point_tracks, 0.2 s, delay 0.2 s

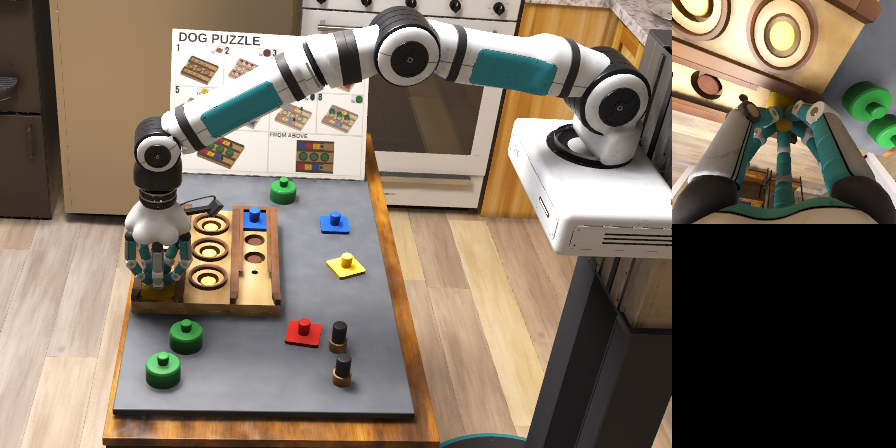R -301 87 1586, -10 84 54, -47 44 -77, 15, tips 0 -15 146, 15 -5 146, 9 13 147, -9 13 146, -15 -5 147. Base. Camera 1033, 9 -84 -54
0: (157.1, 214.6, 1.521)
1: (163.8, 269.1, 1.600)
2: (151.0, 279.1, 1.573)
3: (0.000, -0.015, 0.146)
4: (0.015, -0.005, 0.146)
5: (0.009, 0.013, 0.147)
6: (-0.009, 0.013, 0.146)
7: (-0.015, -0.005, 0.147)
base: (0.000, 0.000, 0.000)

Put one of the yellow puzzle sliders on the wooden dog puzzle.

0: (160.9, 187.8, 1.591)
1: (164.7, 243.1, 1.664)
2: (157.6, 248.5, 1.649)
3: (0.000, 0.001, 0.137)
4: (-0.006, 0.000, 0.132)
5: (-0.006, -0.008, 0.131)
6: (0.005, -0.006, 0.131)
7: (0.007, 0.004, 0.132)
